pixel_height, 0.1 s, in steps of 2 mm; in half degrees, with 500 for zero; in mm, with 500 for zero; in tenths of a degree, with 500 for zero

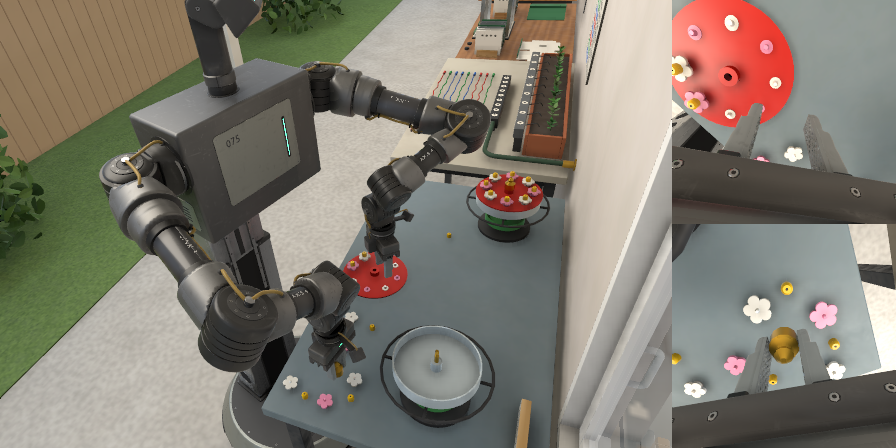R -90 930 637, 0 100 0, -58 0 -82, 29. L 42 897 924, 0 100 0, 34 0 -94, 46. Base. Camera 1805, -6 62 78, 100 10 0

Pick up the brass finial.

R336367438500500500471 L376260439500483501500 B500500500
